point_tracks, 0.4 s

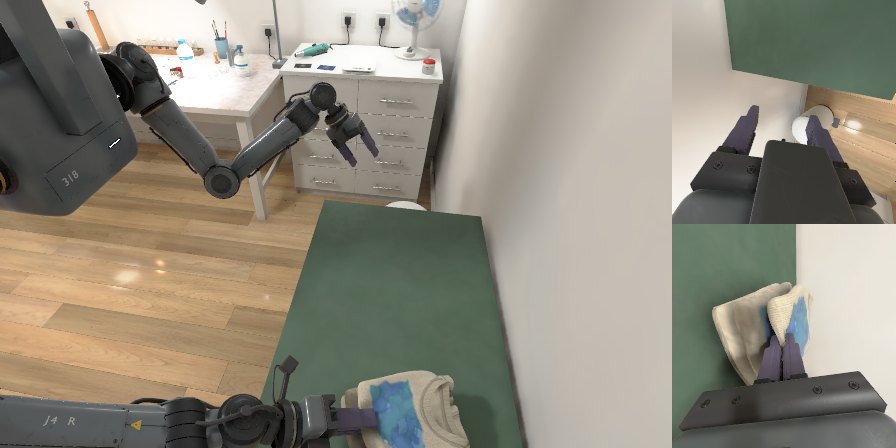R 49 324 572, 90 18 41, 40 -72 -57, 7. L 81 -198 1021, 57 71 42, -76 26 59, 69. Base. Camera 715, -1 -73 -69
0: (296.5, 423.8, 0.523)
1: (361.3, 422.7, 0.580)
2: (368.7, 416.2, 0.565)
10: (339.7, 121.8, 0.971)
11: (350.7, 161.2, 1.047)
12: (375.1, 149.9, 0.995)
base: (0.000, 0.000, 0.000)

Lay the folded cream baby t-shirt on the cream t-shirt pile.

0: (291.9, 426.0, 0.526)
1: (357.5, 424.4, 0.581)
2: (364.3, 418.2, 0.566)
